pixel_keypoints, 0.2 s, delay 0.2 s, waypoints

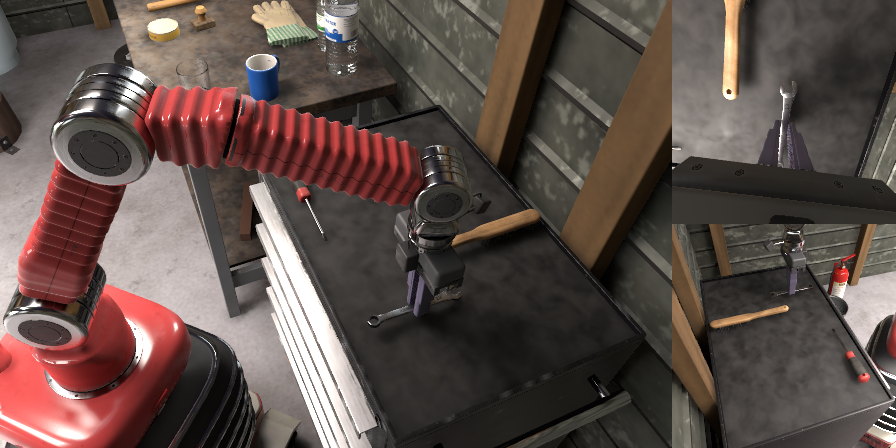R 137 131 917, 1 67 75, 37 69 -62, 13. Camera 806, 0 -67 -75

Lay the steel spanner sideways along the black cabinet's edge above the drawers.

R590540488579601484584615493
